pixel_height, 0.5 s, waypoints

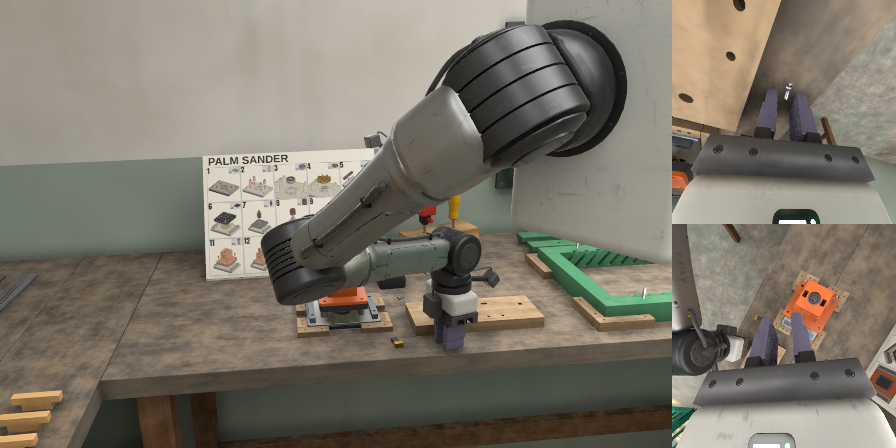R 77 344 1072, -53 71 -47, -67 0 75, 20. L 192 550 952, 0 100 0, 37 0 -93, 19. Base. Camera 564, -1 32 95, 100 2 0

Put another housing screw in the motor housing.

L448338013500499500481 B500500500
